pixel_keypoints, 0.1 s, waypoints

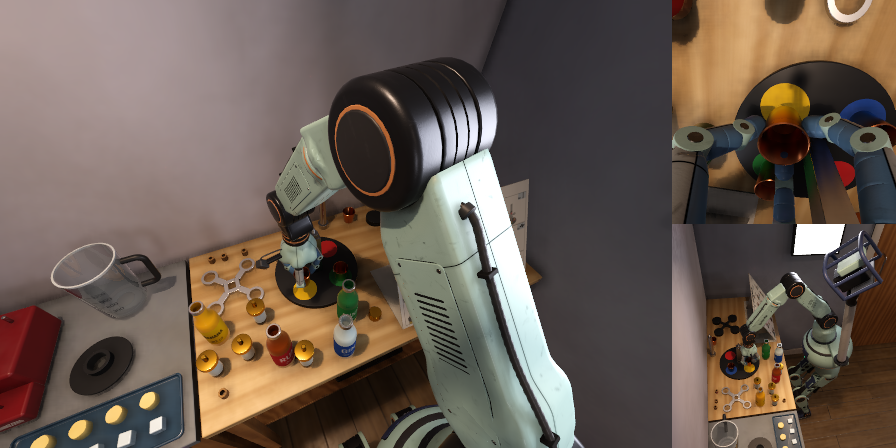R -89 132 720, 0 69 73, -7 -72 69, 35, tips 0 -27 146, 23 13 146, -21 12 146. Base. Camera 712, 0 -68 -73

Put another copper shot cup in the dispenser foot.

R462539526467590531467569516t500513495i485492494m516490492 B500500500
